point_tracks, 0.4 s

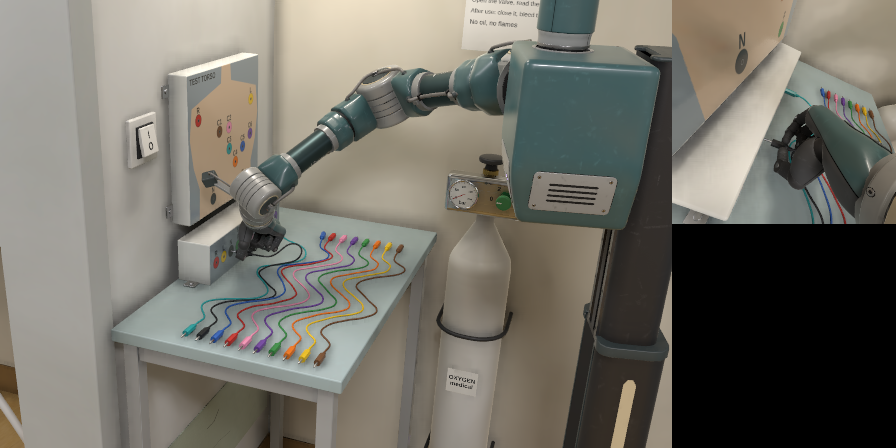R -181 67 1556, -32 84 44, 36 -32 87, 1, tips 18 35 106, 19 55 108, 6 45 62, -10 43 56, -22 42 51. Base. Camera 656, 4 -93 -36
0: (261.8, 205.9, 1.502)
1: (243.1, 258.2, 1.547)
2: (247.8, 254.5, 1.565)
3: (0.018, 0.035, 0.106)
4: (0.019, 0.055, 0.108)
5: (0.006, 0.045, 0.062)
6: (-0.010, 0.043, 0.056)
7: (-0.022, 0.042, 0.051)
base: (0.000, 0.000, 0.000)

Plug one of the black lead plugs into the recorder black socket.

0: (260.6, 204.7, 1.500)
1: (241.8, 257.0, 1.545)
2: (246.4, 253.4, 1.562)
3: (0.019, 0.042, 0.103)
4: (0.020, 0.048, 0.104)
7: (-0.021, 0.042, 0.051)
